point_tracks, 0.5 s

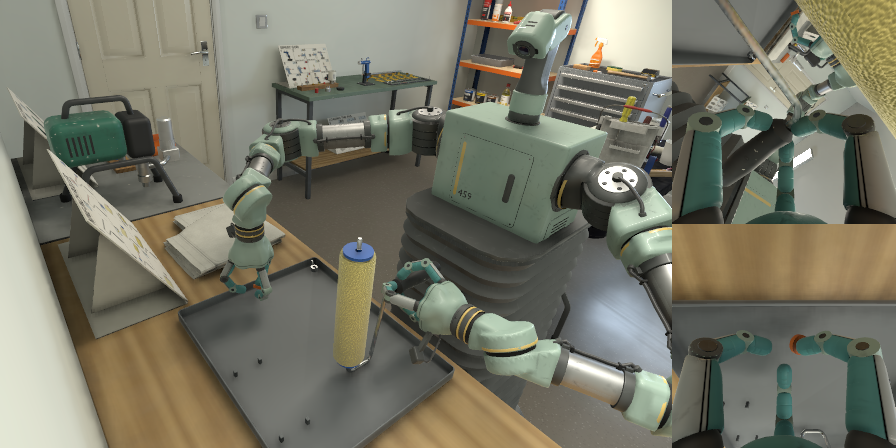R -187 153 943, -5 86 50, 99 -3 16, 30, tips 0 -23 133, 20 12 133, -19 12 132. L 110 110 787, -63 -31 71, -76 4 -65, 23, tips 0 17 128, 21 -10 131, -16 -6 130. Base. Camera 654, 6 -86 -50
0: (249.8, 246.3, 0.883)
1: (241.1, 291.1, 0.940)
2: (263.6, 289.9, 0.947)
3: (0.000, -0.023, 0.133)
4: (0.020, 0.012, 0.133)
5: (-0.019, 0.012, 0.132)
10: (445.1, 310.3, 0.702)
11: (385.5, 282.7, 0.774)
12: (400.4, 279.7, 0.801)
13: (0.000, 0.017, 0.128)
14: (0.021, -0.010, 0.131)
15: (-0.016, -0.006, 0.130)
base: (0.000, 0.000, 0.000)

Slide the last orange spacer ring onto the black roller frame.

0: (251.2, 263.7, 0.878)
1: (242.3, 307.7, 0.934)
2: (265.0, 306.3, 0.942)
3: (0.000, -0.023, 0.132)
4: (0.020, 0.012, 0.132)
5: (-0.020, 0.012, 0.132)
10: (445.1, 310.2, 0.702)
11: (388.2, 282.0, 0.778)
12: (398.0, 280.1, 0.796)
13: (0.001, 0.015, 0.127)
14: (-0.003, -0.004, 0.116)
15: (0.002, -0.004, 0.118)
